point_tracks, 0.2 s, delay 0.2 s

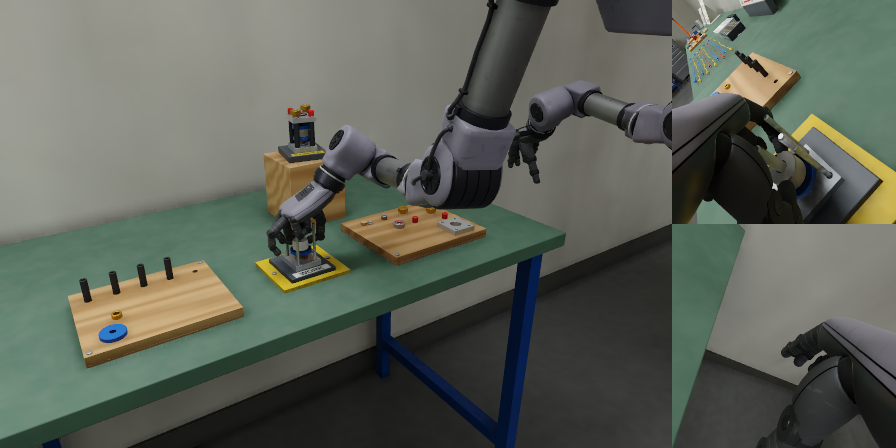R 489 -139 1348, 22 85 48, -17 -45 88, 96, tips 15 -12 123, 26 105 124, 5 106 125, -16 106 122, -40 102 103. L -73 43 1062, 3 92 40, 96 -13 25, 14, tips 15 -26 108, 23 -66 110, 5 -44 63, -16 -99 112, -28 -40 51. Base. Camera 1365, -3 -92 -40
0: (521.6, 125.9, 1.291)
1: (535.3, 177.8, 1.297)
2: (513.4, 161.6, 1.399)
3: (0.015, -0.012, 0.123)
4: (0.026, 0.105, 0.124)
5: (0.005, 0.106, 0.125)
6: (-0.016, 0.106, 0.122)
7: (-0.040, 0.102, 0.103)
10: (296.2, 188.7, 1.014)
11: (307.6, 243.0, 1.066)
12: (291.1, 245.4, 1.057)
13: (0.015, -0.026, 0.108)
14: (0.023, -0.066, 0.110)
15: (0.005, -0.044, 0.063)
16: (-0.016, -0.099, 0.112)
17: (-0.028, -0.040, 0.051)
base: (0.000, 0.000, 0.000)

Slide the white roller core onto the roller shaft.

10: (296.1, 188.5, 1.013)
11: (311.1, 242.3, 1.067)
12: (287.3, 245.8, 1.055)
13: (0.010, -0.009, 0.118)
14: (0.023, -0.065, 0.110)
16: (-0.015, -0.093, 0.117)
17: (-0.027, -0.040, 0.051)
